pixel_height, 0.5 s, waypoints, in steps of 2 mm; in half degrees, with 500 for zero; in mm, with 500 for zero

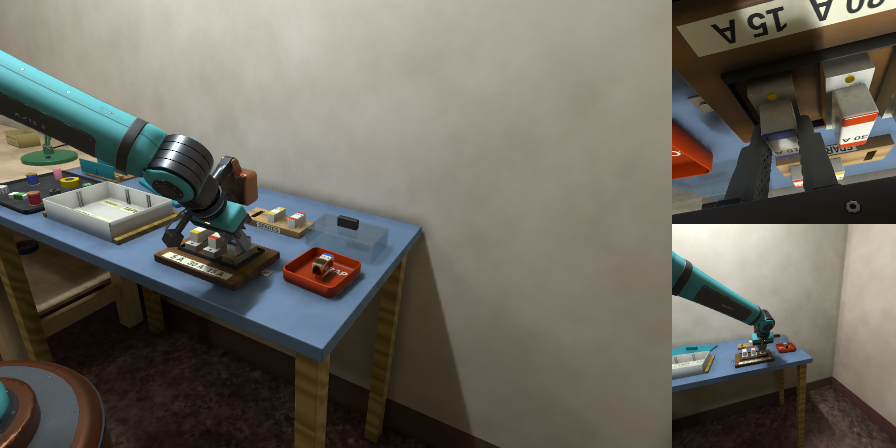R -178 372 708, 26 83 50, -89 0 46, 21. Camera 1203, 2 41 91, 100 -5 0

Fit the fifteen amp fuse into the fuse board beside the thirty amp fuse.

R238241417500500500516
